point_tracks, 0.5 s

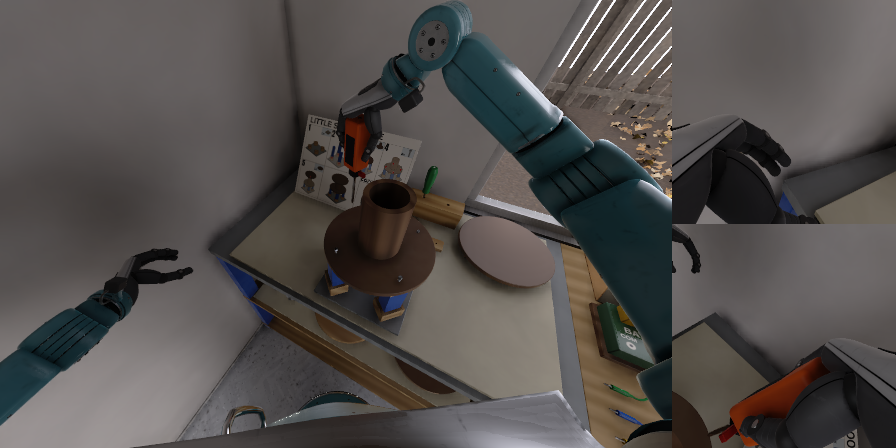R 47 -162 482, 3 62 79, -86 -39 33, 31, tips 33 22 123, 19 70 125, 3 66 124. L -383 94 545, 52 -9 85, 78 47 -42, 57, tips 15 -11 124, 21 -83 125, 4 -83 125. Base. Head -6 48. Camera 625, 0 -67 -75
0: (360.5, 86.2, 0.387)
1: (367.7, 150.8, 0.473)
2: (346.5, 144.2, 0.490)
3: (0.033, 0.022, 0.123)
4: (0.019, 0.070, 0.125)
5: (0.003, 0.066, 0.124)
10: (110.0, 276.1, 0.443)
11: (185.4, 270.6, 0.529)
12: (170.2, 253.3, 0.562)
13: (0.015, -0.011, 0.124)
14: (0.021, -0.083, 0.125)
15: (0.004, -0.083, 0.125)
base: (0.000, 0.000, 0.000)
head: (-0.101, 0.840)

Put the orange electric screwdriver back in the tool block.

0: (319.7, 99.9, 0.334)
1: (332.6, 168.0, 0.424)
2: (315.8, 162.1, 0.435)
3: (0.026, 0.064, 0.106)
4: (0.020, 0.040, 0.113)
5: (0.003, 0.060, 0.121)
10: (109.6, 276.3, 0.443)
11: (185.1, 270.8, 0.529)
12: (170.0, 253.5, 0.562)
13: (0.016, -0.010, 0.124)
14: (0.021, -0.082, 0.125)
head: (-0.098, 0.840)
